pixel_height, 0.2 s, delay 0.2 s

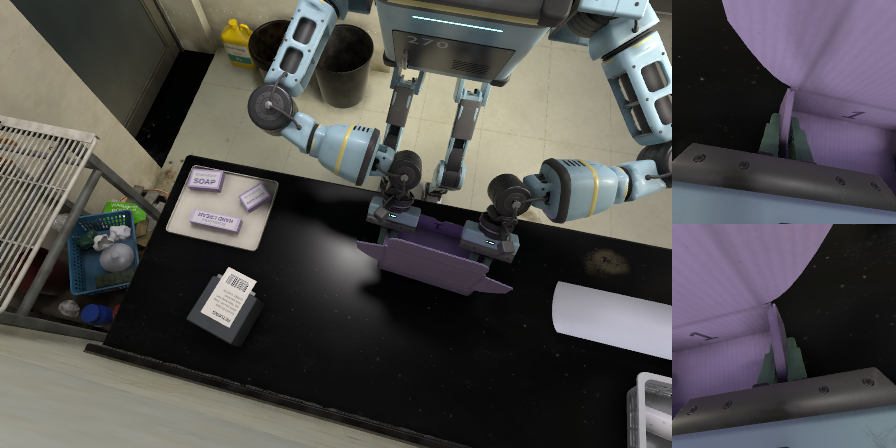R 66 913 306, -20 78 -59, -94 1 33, 9. L 261 898 233, -23 77 -60, -94 0 35, 13. Base. Camera 941, -5 92 38, 100 5 0

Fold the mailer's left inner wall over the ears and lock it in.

R381249021498501502497 L471279022500500499494 B500500500
